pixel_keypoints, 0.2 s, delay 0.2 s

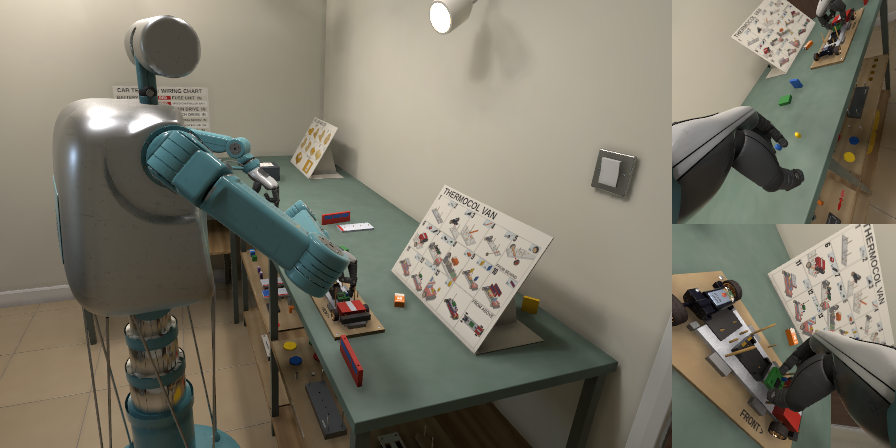R 16 173 1124, 6 100 3, 95 -7 32, 14, tips 15 26 124, 15 67 126, 7 44 65. L -235 -52 1515, -5 94 33, -97 -12 20, 25, tips 15 -19 124, 15 -75 126, 6 -43 74. Base. Camera 600, 4 -94 -35

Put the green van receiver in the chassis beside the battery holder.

R502533502502605504509604500t500505499i501495499m500501500 L430424500423474501437477499t500500500i500500500m500500500 B500500500
